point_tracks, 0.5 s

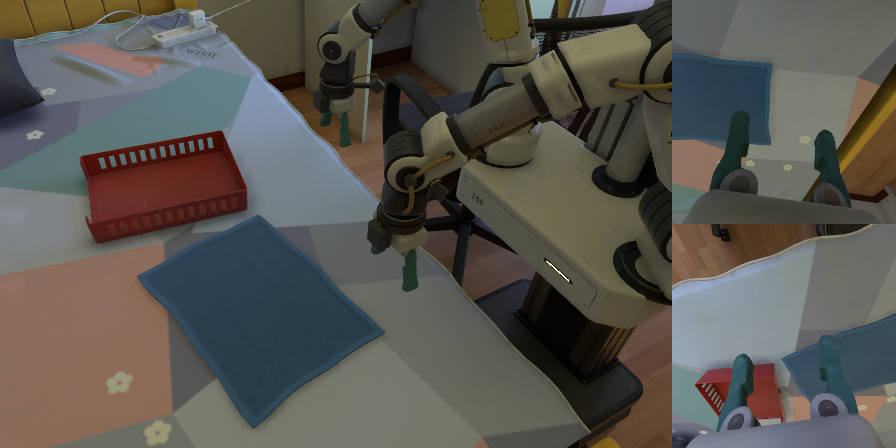R -1 -196 1179, -3 73 68, 49 60 -63, 72. L 89 61 857, -3 73 68, 49 60 -63, 72. Camera 874, 3 -73 -68
0: (336.0, 77.7, 1.097)
1: (324.1, 119.1, 1.208)
2: (345.4, 140.9, 1.150)
10: (401.6, 203.7, 0.776)
11: (410.5, 283.5, 0.828)
12: (377.1, 244.4, 0.886)

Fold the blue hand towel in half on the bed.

0: (335.7, 94.9, 1.123)
1: (324.0, 133.9, 1.234)
2: (344.8, 156.0, 1.176)
10: (398.4, 223.8, 0.801)
11: (407.1, 299.9, 0.854)
12: (374.9, 260.8, 0.912)
